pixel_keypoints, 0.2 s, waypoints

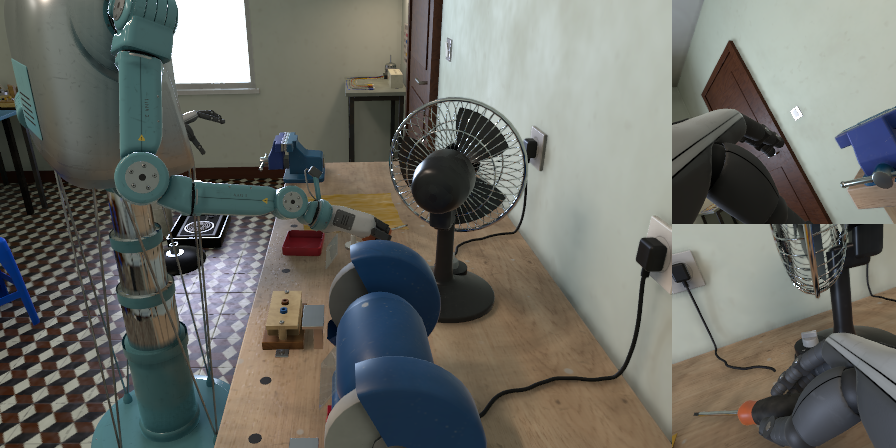R 89 16 1203, 50 25 83, 80 23 -55, 22, tips 15 28 125, 21 65 126, 4 66 125. L -399 -282 1750, 71 50 50, -49 86 -16, 96, tips 15 12 123, 21 -106 124, 4 -106 125. Base. Camera 577, -2 -91 -41

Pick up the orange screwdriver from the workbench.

R513485498534504495544509502t503521494i499487496m500494498 L344334500 B500500500
